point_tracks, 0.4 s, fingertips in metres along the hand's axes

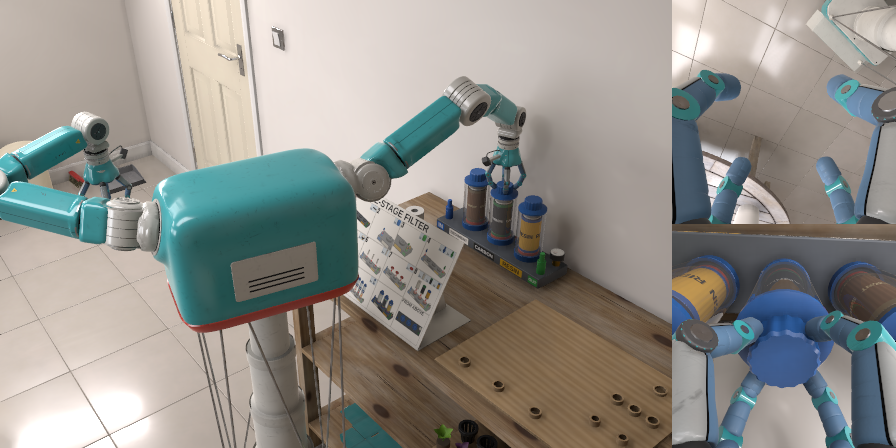R 491 -113 2147, 5 85 52, 14 -52 84, 43, tips 0 -29 123, 29 0 123, 0 28 123, -28 0 123. L -584 -50 1897, 4 85 52, 95 -19 23, 80, tips 0 46 123, 47 0 123, 0 -47 123, -46 0 123. Base. Camera 1259, -5 -85 -52
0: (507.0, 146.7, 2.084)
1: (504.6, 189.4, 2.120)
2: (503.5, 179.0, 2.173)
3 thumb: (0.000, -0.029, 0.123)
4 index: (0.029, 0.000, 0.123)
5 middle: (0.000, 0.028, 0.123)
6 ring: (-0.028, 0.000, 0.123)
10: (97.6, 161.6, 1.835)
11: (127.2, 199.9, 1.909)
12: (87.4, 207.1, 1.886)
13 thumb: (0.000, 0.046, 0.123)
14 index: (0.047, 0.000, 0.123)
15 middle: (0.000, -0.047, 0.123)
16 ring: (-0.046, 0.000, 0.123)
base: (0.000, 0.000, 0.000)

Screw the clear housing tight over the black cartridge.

0: (506.7, 146.6, 2.084)
1: (508.2, 190.1, 2.115)
2: (499.7, 178.1, 2.179)
3 thumb: (0.000, -0.035, 0.123)
4 index: (0.035, 0.000, 0.123)
5 middle: (0.000, 0.035, 0.123)
6 ring: (-0.036, 0.000, 0.123)
10: (97.5, 161.7, 1.835)
11: (127.1, 200.0, 1.909)
12: (87.3, 207.1, 1.886)
